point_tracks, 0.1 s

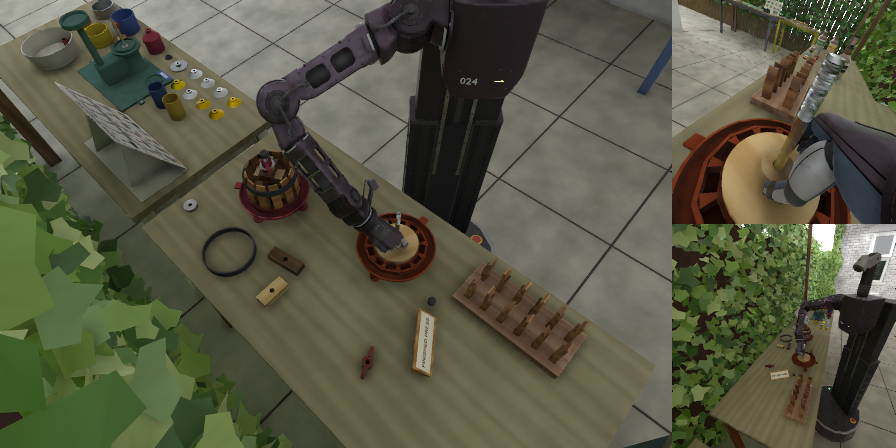R 153 41 1141, 32 27 91, 71 57 -42, 21, tips 12 16 104, 13 62 105, 5 38 52, -9 35 47, -18 35 43. Base. Camera 1082, -7 -55 -83
0: (384.4, 226.8, 1.032)
1: (388.8, 234.4, 1.150)
2: (401.2, 243.8, 1.132)
3: (0.012, 0.016, 0.104)
4: (0.013, 0.062, 0.105)
5: (0.005, 0.038, 0.052)
6: (-0.009, 0.035, 0.047)
7: (-0.018, 0.035, 0.043)
base: (0.000, 0.000, 0.000)

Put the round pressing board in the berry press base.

0: (383.9, 226.6, 1.031)
1: (385.8, 232.2, 1.152)
2: (403.4, 245.6, 1.127)
3: (0.012, -0.001, 0.104)
4: (0.013, 0.079, 0.105)
5: (0.005, 0.037, 0.056)
6: (-0.009, 0.035, 0.049)
7: (-0.018, 0.034, 0.046)
